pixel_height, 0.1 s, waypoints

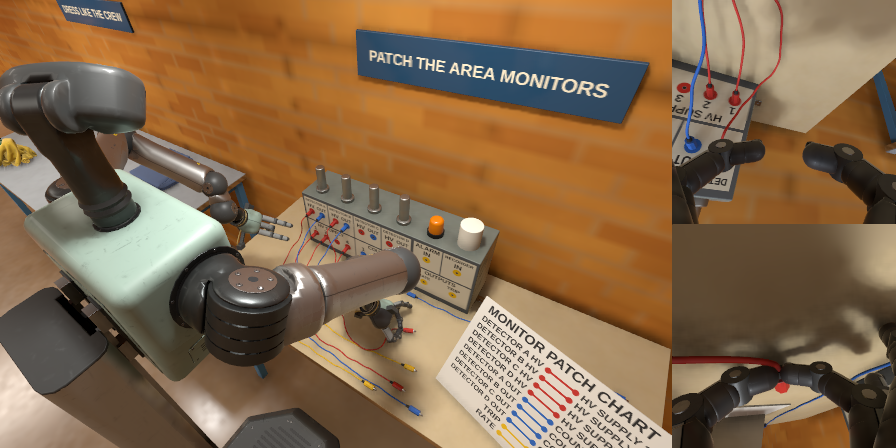R 112 1058 640, 58 81 -1, 20 -13 97, 0, tips 0 -13 131, 23 80 143, 0 5 134, -23 76 145. L -328 857 933, 24 82 52, -93 5 35, 27, tips 0 23 129, 23 -100 131, 0 -22 130, -23 -103 129. Base. Camera 1071, -6 68 73, 100 9 0

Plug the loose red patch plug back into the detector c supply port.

R400328007496499501499t500520485i500498501m500470472r500502500 L263227213500502499501t500501500i500497497m500500501r500499500 B500500500
